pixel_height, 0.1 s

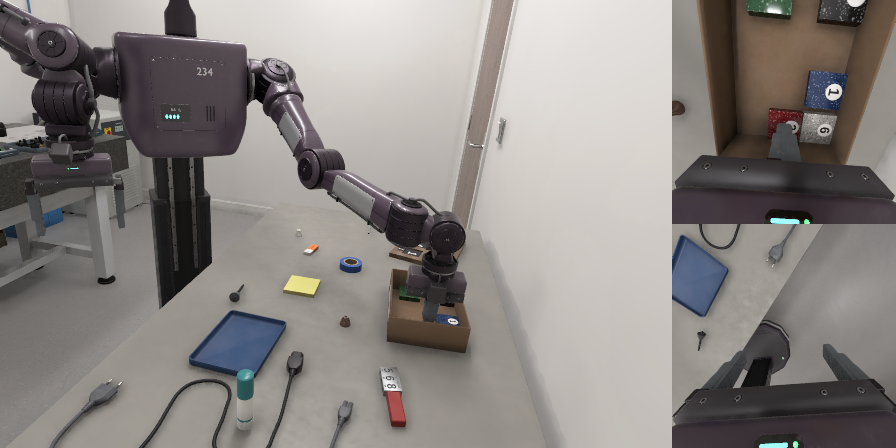R -423 302 686, 0 100 0, -88 0 -47, 110. L 230 493 736, -1 100 0, 99 1 -14, 0. Base. Camera 530, 3 36 93, 100 -8 0

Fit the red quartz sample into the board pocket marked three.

R082223229 L426327029500500500501 B500500500
